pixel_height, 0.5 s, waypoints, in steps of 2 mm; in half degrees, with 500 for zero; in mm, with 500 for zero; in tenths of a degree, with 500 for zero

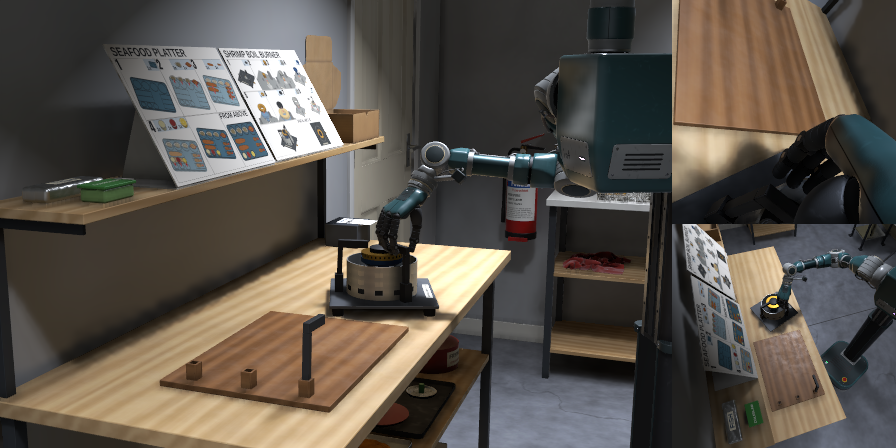R 153 416 1882, -2 100 0, -82 -2 -57, 34, tips 15 22 125, 21 71 126, 4 71 126, -12 72 122, -28 74 109. Base. Camera 1390, 0 19 98, 100 0 0

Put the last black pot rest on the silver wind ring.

R394234508502468500501t500500500i500500500m500500500r500500500l500499500 B500500500
